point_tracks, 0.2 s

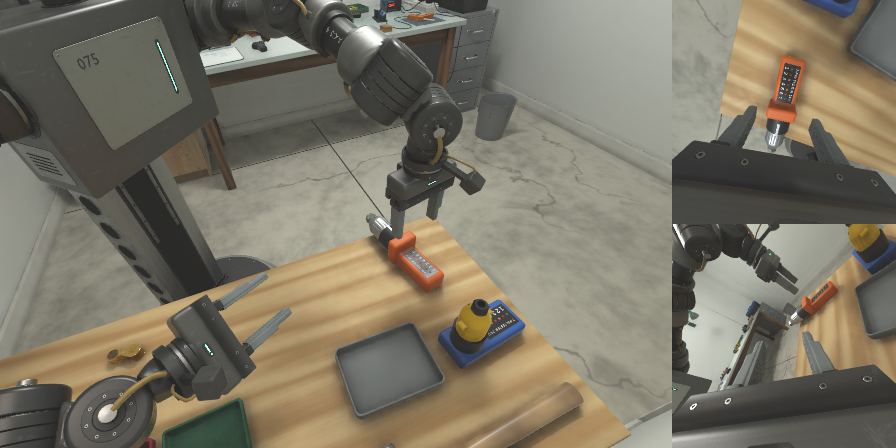R -94 106 463, 63 -45 63, 55 84 5, 50. L 147 -4 603, 7 71 70, -85 42 -33, 74. Camera 554, -7 -71 -70
0: (192.7, 356.7, 0.388)
1: (255.3, 276.8, 0.462)
2: (282.7, 317.2, 0.465)
10: (421.5, 167.5, 0.519)
11: (394.3, 231.5, 0.587)
12: (432.9, 210.7, 0.618)

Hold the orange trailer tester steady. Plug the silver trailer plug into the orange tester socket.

done
